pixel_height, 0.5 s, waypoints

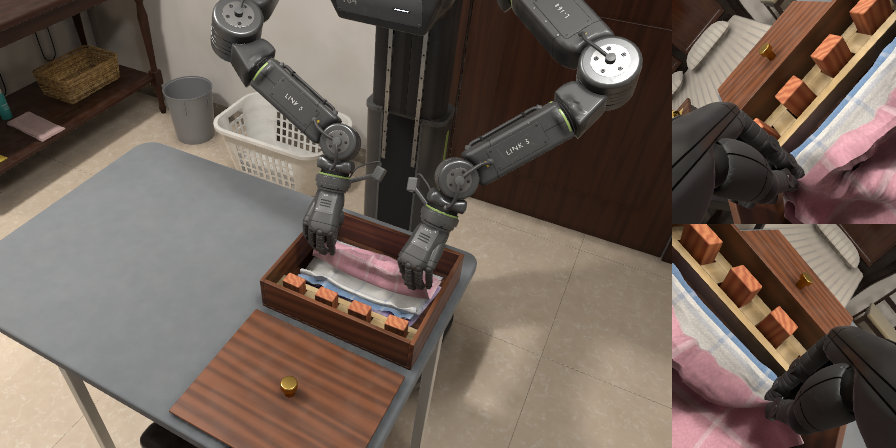R -12 779 812, 1 100 2, -34 2 -94, 0, tips 12 33 104, 18 42 105, 3 41 106, -11 39 103, -23 40 91. L 133 779 733, 1 100 2, 62 -2 79, 0, tips 10 -39 104, 18 -41 105, 2 -42 107, -10 -38 103, -24 -40 92. Base. Camera 848, 0 66 75, 100 0 0

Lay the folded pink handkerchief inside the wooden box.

R323263050505500498500t506536477i498480489m501488493r500500500l500500500 L403295049504499497500t508466477i496523487m503513492r500500500l500500500 B500500500
